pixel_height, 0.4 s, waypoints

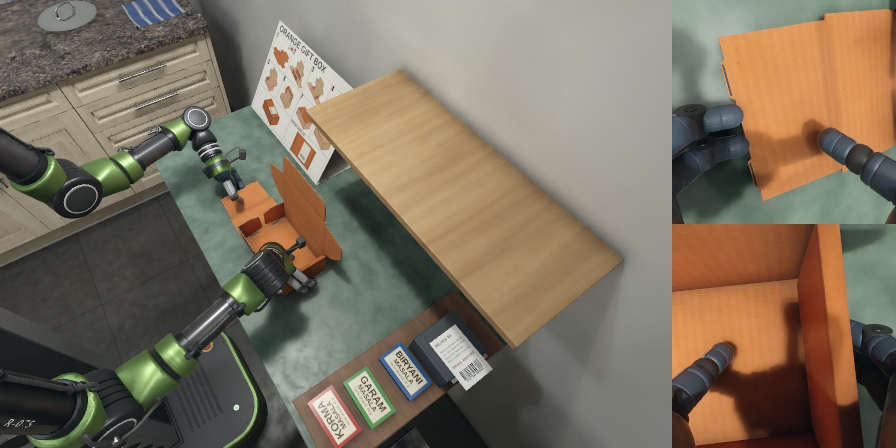R -85 903 422, 39 90 20, 55 -6 -83, 79, tips 0 -48 145, 12 48 147, -12 48 147. L -270 911 664, 36 91 -19, 30 -30 -90, 49, tips 0 32 129, 12 -36 132, -12 -32 132. Base. Camera 925, 1 85 53, 100 -1 0

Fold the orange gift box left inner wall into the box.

R299271014497500499506t500494500i500500500m500500500 L239195023495507469483t500499501i500514496m500502499 B500500500
